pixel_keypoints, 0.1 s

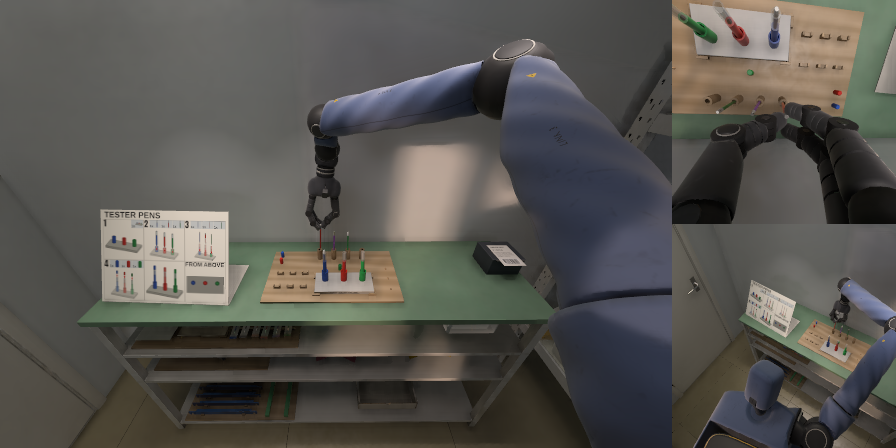R -52 -4 874, -10 88 46, -100 -8 -5, 0, tips 0 -8 176, 15 10 178, -15 7 176. Head -13 32. Camera 1500, 0 -85 -53

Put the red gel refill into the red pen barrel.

R492440446492490449487490449t500503499i500493497m500501500
